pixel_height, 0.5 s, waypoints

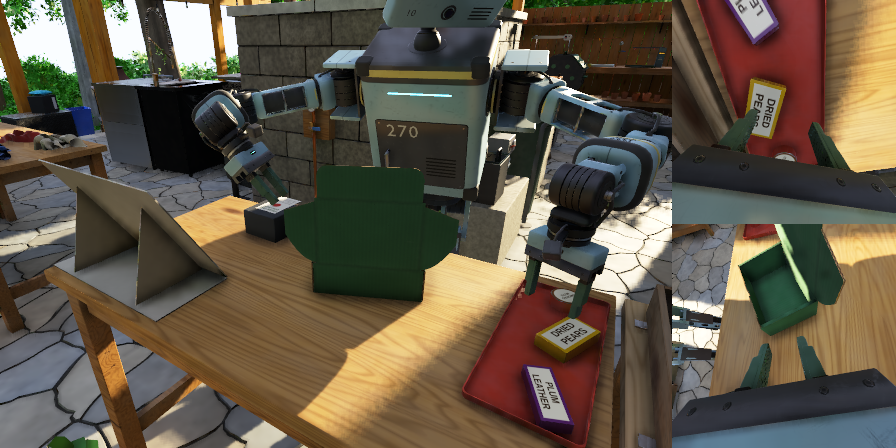R -138 322 870, 62 76 -19, -37 8 -92, 37. L 380 424 598, 0 100 1, -55 -1 84, 72. Base. Camera 511, 0 42 91, 100 1 0

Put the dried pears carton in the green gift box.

R274193193488474493500 L564313079499506500500 B500500500
